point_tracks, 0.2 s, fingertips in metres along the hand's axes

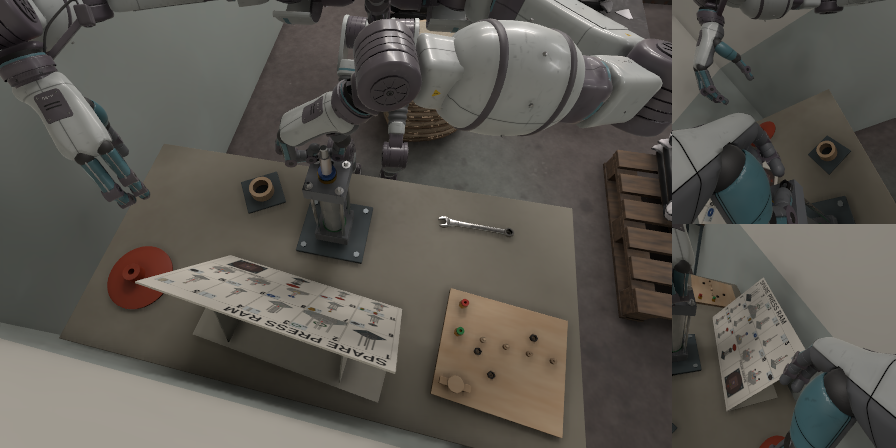R -359 -92 609, 6 44 90, 46 78 -41, 87, tips 21 4 153, 34 111 155, 10 111 155. L -39 -119 667, 6 42 90, 100 -5 -4, 7, tips 24 -39 134, 27 -78 135, 9 -54 93. Base. Camera 789, -6 -44 -90
0: (75.3, 120.8, 0.501)
1: (118.5, 147.8, 0.631)
2: (132.4, 192.9, 0.587)
3 thumb: (0.021, 0.004, 0.153)
4 index: (0.034, 0.111, 0.155)
5 middle: (0.010, 0.111, 0.155)
10: (305.5, 114.8, 0.558)
11: (321.2, 159.0, 0.666)
12: (307.0, 159.9, 0.667)
13 thumb: (0.024, -0.039, 0.134)
14 index: (0.027, -0.078, 0.135)
15 middle: (0.009, -0.054, 0.093)
base: (0.000, 0.000, 0.000)

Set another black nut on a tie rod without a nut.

0: (75.5, 121.0, 0.502)
1: (118.6, 148.0, 0.631)
2: (132.5, 193.0, 0.587)
3 thumb: (0.022, 0.004, 0.153)
4 index: (0.034, 0.112, 0.155)
5 middle: (0.010, 0.112, 0.155)
10: (305.1, 113.0, 0.554)
11: (321.0, 157.7, 0.662)
12: (306.6, 158.6, 0.663)
14 index: (0.026, -0.078, 0.135)
